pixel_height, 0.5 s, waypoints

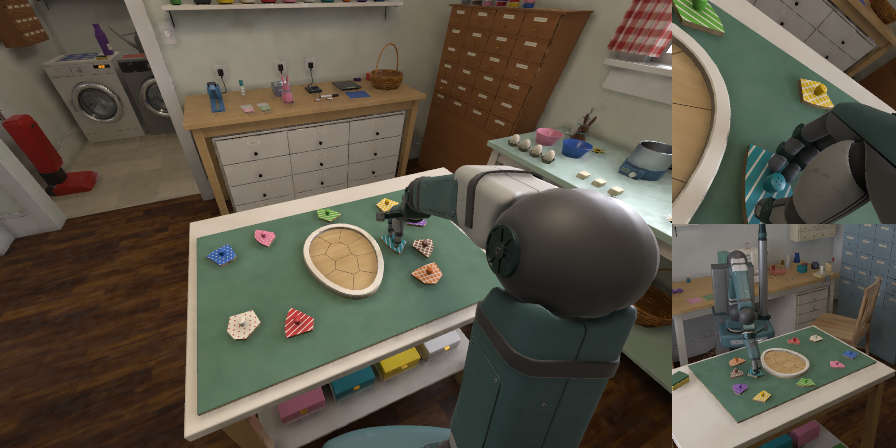R 169 538 556, 0 100 -9, 2 9 100, 26, tips 15 26 125, 24 68 125, 6 67 125. Base. Camera 574, 0 66 75, 100 0 0

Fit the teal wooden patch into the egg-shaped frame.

R394236037500500500481t500510500i500490500m500490500 B500500500
